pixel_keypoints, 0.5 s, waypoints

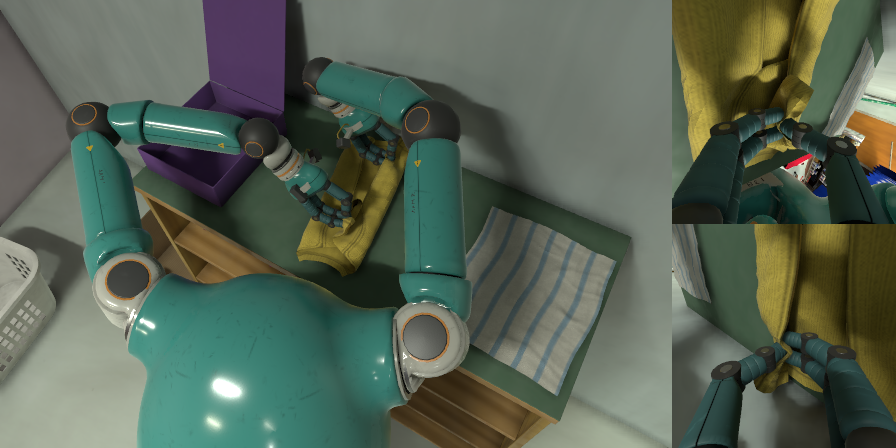R 116 -147 1141, 62 61 49, -69 13 72, 0, tips 0 -4 142, 12 6 144, -12 6 144. L 18 -14 1042, 66 60 45, 69 -26 -67, 0, tips 0 4 141, 12 -8 144, -12 -7 144. Base. Camera 1758, -6 -55 -83

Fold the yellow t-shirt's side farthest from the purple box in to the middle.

R521338496560394491547399502t500485504i500511502m500511502 L469430495517484490503491501t500515505i500491502m500490502 B500500500
